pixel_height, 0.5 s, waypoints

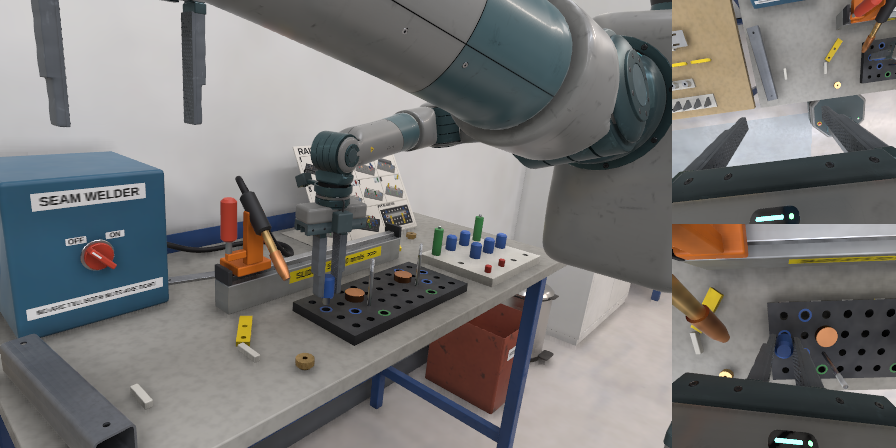R 6 378 845, 0 100 0, 82 0 57, 28. L -213 45 519, 0 100 0, 71 0 71, 128. Base. Camera 444, 2 28 96, 100 -6 0

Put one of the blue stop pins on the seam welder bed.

R326292054500499500490 L131113398 B500500500
